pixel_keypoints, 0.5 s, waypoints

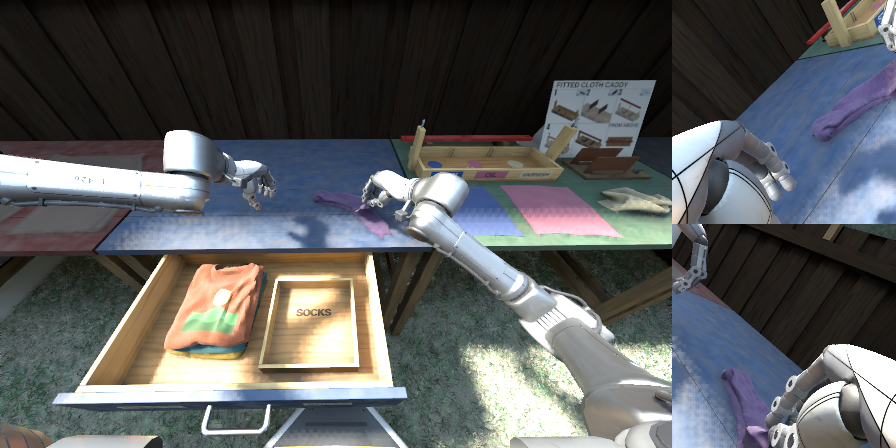R 100 -67 661, -28 39 88, -47 -85 22, 0, tips 18 48 132, 27 59 136, 7 59 135, -11 53 132. L -200 -68 622, 4 63 77, -36 73 -58, 35, tips 14 -25 135, 25 -76 136, 6 -76 135, -12 -77 132. Base. Head 0 45. Camera 1302, 0 -70 -71

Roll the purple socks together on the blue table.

R560467503541498505538489505t503527486i495480491m499490496r500500500 L413408500421474496434451504t500500500 B500500500 E499500
